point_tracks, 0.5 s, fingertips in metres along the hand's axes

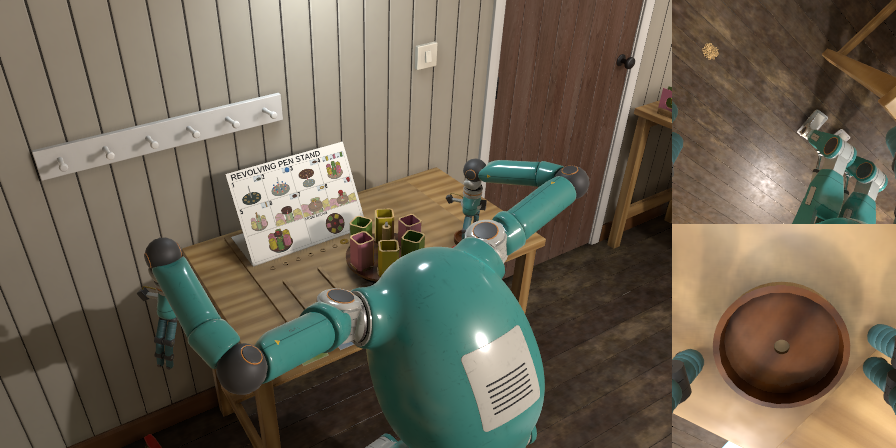R 432 31 2074, 2 84 55, 37 -51 77, 103, tips 0 -61 145, 12 60 146, -12 60 147. L -347 258 1431, 3 83 55, 32 -53 78, 126, tips 0 75 145, 12 -74 147, -12 -74 147. Base. Camera 1998, -3 -84 -55
0: (470.7, 201.1, 2.008)
1: (463.2, 242.7, 2.026)
2: (471.1, 222.9, 2.121)
3 thumb: (0.000, -0.061, 0.145)
4 index: (0.012, 0.060, 0.146)
5 middle: (-0.012, 0.060, 0.147)
10: (171.8, 296.6, 1.365)
11: (197.0, 316.6, 1.489)
12: (163.9, 360.2, 1.374)
13 thumb: (0.000, 0.075, 0.145)
14 index: (0.012, -0.074, 0.147)
15 middle: (-0.012, -0.074, 0.147)
base: (0.000, 0.000, 0.000)

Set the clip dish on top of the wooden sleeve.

0: (470.5, 203.5, 2.012)
1: (463.6, 243.6, 2.036)
2: (470.3, 226.3, 2.119)
3 thumb: (0.000, -0.054, 0.145)
4 index: (0.012, 0.048, 0.146)
5 middle: (-0.012, 0.051, 0.146)
10: (171.8, 296.7, 1.365)
11: (197.0, 316.6, 1.488)
12: (163.9, 360.3, 1.374)
